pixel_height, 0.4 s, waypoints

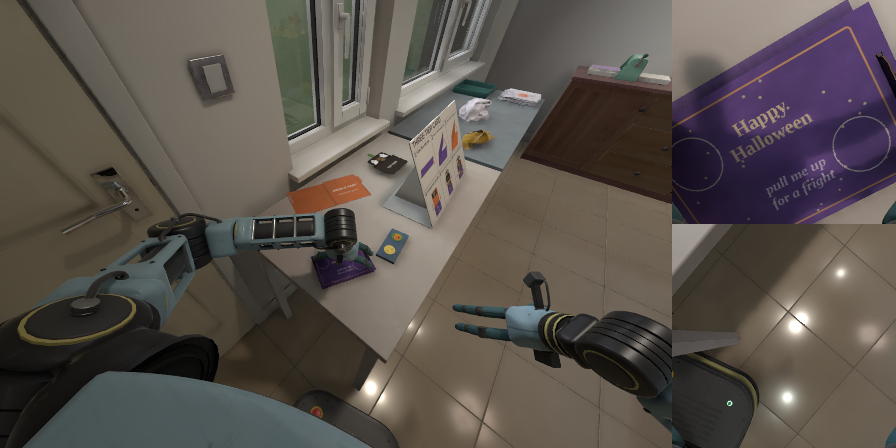R 337 481 179, 0 87 50, 100 0 1, 112, tips 19 -79 123, 19 78 123, -19 79 124, -19 -78 123. L 21 552 382, 6 94 34, 99 0 -16, 112, tips 19 79 123, 19 -78 123, -19 -80 123, -19 79 123. Base. Head 25 47. Camera 572, 0 73 68, 100 0 0

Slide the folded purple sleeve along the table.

R494316090t500499500i500500500m500500500r500500500 L352273017499468499500t500500500i500500500m500504503r500500501 B500500500
